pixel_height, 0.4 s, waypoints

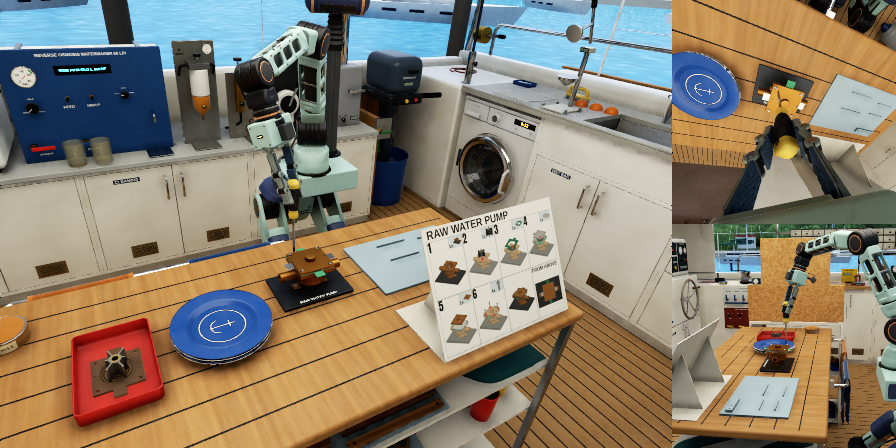R -85 469 956, 31 94 -17, 48 0 88, 32. Base. Camera 745, 2 50 87, 100 -5 0

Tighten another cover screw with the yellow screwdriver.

R288192272501500501468 B500500500
